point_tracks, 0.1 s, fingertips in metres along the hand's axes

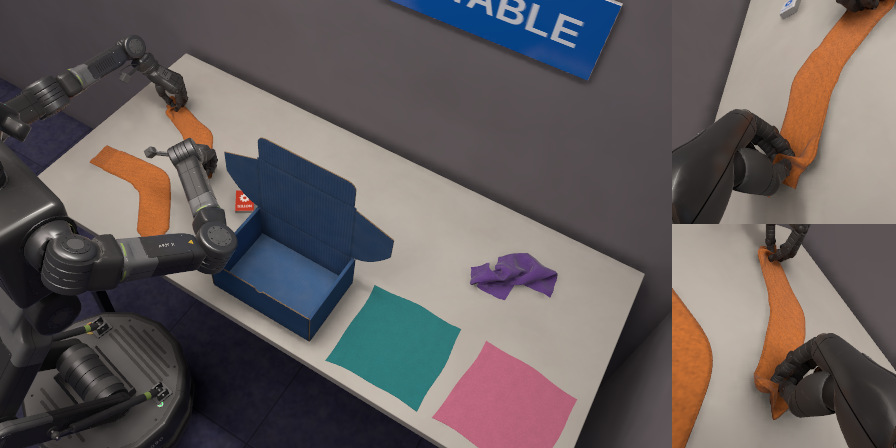R -402 -148 1927, -4 59 80, 10 -80 59, 0, tips 13 52 119, 24 54 125, 3 58 125, -13 51 121, -28 53 109. L -512 -371 2084, -4 59 81, -98 -19 9, 0, tips 13 -48 120, 22 -58 125, 3 -58 125, -12 -53 122, -27 -55 109. Base. Camera 2297, 4 -59 -81
0: (191.4, 143.7, 1.830)
1: (196.1, 174.7, 1.921)
2: (197.6, 169.5, 1.933)
3 thumb: (0.013, 0.052, 0.119)
4 index: (0.024, 0.054, 0.125)
5 middle: (0.003, 0.058, 0.125)
6 ring: (-0.013, 0.051, 0.121)
7 little: (-0.028, 0.053, 0.109)
10: (165.8, 75.8, 1.988)
11: (169.2, 104.6, 2.085)
12: (175.3, 105.7, 2.083)
13 thumb: (0.013, -0.048, 0.120)
14 index: (0.022, -0.058, 0.125)
15 middle: (0.003, -0.058, 0.125)
16 ring: (-0.012, -0.053, 0.122)
17 little: (-0.027, -0.055, 0.109)
base: (0.000, 0.000, 0.000)

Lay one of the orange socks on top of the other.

0: (191.3, 142.9, 1.828)
1: (196.0, 174.1, 1.918)
2: (197.5, 168.9, 1.930)
3 thumb: (0.019, 0.075, 0.105)
4 index: (0.020, 0.037, 0.116)
5 middle: (0.004, 0.046, 0.120)
6 ring: (-0.013, 0.052, 0.121)
7 little: (-0.028, 0.054, 0.109)
10: (165.8, 75.5, 1.985)
11: (169.0, 104.4, 2.083)
12: (175.1, 105.5, 2.081)
13 thumb: (0.020, -0.074, 0.105)
14 index: (0.020, -0.038, 0.117)
15 middle: (0.004, -0.047, 0.120)
16 ring: (-0.012, -0.052, 0.122)
17 little: (-0.027, -0.054, 0.109)
